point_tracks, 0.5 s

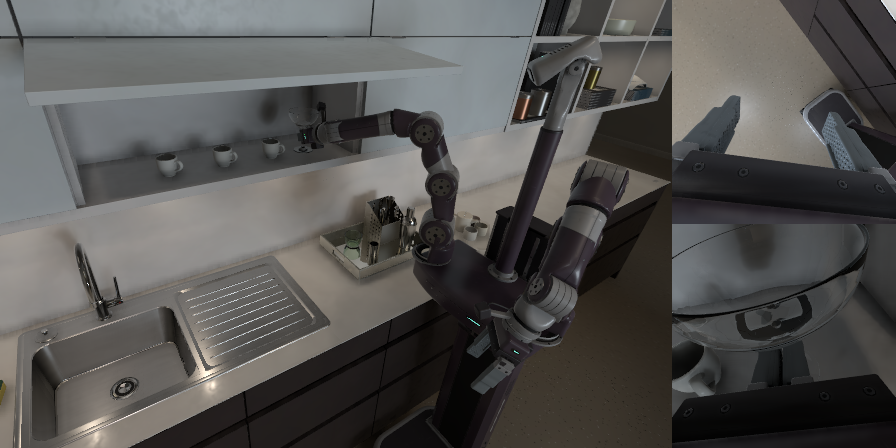R -120 -312 1358, -54 -12 83, 83 -24 50, 7. L 302 306 811, -45 77 45, 23 -38 89, 94. Camera 1042, 5 -86 -51
0: (318.5, 133.3, 1.258)
1: (298.2, 136.2, 1.351)
2: (304.8, 135.2, 1.365)
10: (514.0, 330.2, 0.757)
11: (473.9, 348.2, 0.862)
12: (479.4, 386.9, 0.760)

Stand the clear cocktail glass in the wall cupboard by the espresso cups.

0: (318.3, 137.5, 1.266)
1: (298.9, 139.9, 1.360)
2: (303.8, 139.1, 1.371)
10: (514.4, 330.5, 0.757)
11: (474.2, 348.5, 0.861)
12: (479.8, 387.3, 0.759)
